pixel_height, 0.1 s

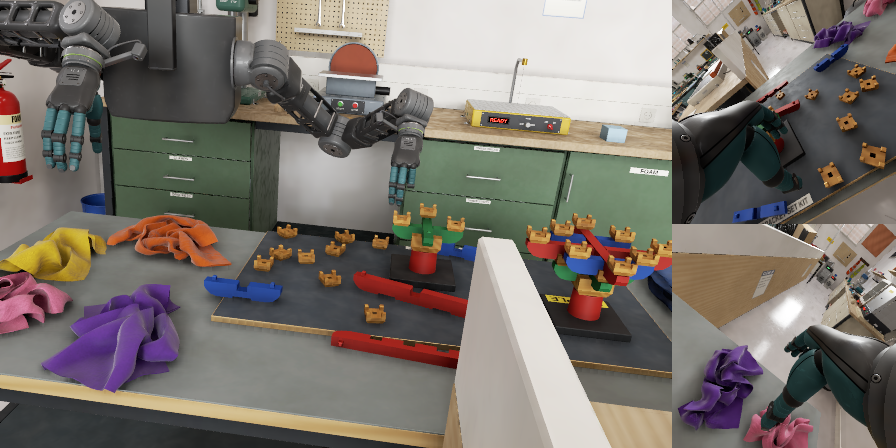R -391 244 928, 0 100 0, 2 0 -100, 96, tips 15 -12 123, 21 106 124, 4 106 125, -13 107 122. L 173 391 1321, 0 100 -1, 16 1 99, 71, tips 15 -4 124, 24 -90 126, 7 -89 126, -10 -40 66. Base. Camera 549, 2 34 94, 100 -7 0

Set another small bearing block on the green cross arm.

R083153304500500500500 L386210109501503501501t500500500i499500500m500500500r500500500 B500500500
